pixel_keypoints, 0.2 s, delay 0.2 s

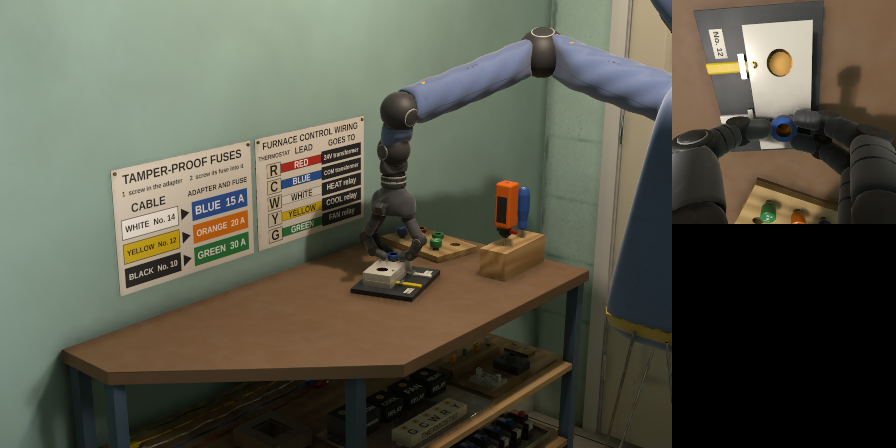R 136 82 2338, 1 96 29, -86 -14 50, 22, tips 0 -25 159, 15 19 160, -15 19 159. Camera 808, -1 -96 -29

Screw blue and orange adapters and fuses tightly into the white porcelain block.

R556476499568549502545548497t500494500i500507500m500508500
